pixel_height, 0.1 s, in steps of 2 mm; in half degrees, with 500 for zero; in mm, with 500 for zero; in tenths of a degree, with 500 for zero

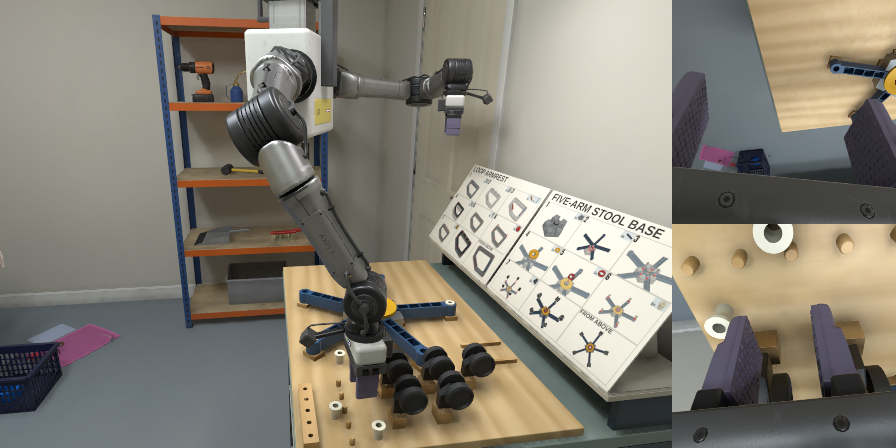R 54 498 642, 0 100 0, -19 0 98, 36. L 362 94 1327, 0 100 0, -20 0 -98, 94. Base. Camera 1406, 0 29 96, 100 -1 0

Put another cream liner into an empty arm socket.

R376399452500489500500 L451129656 B500500500
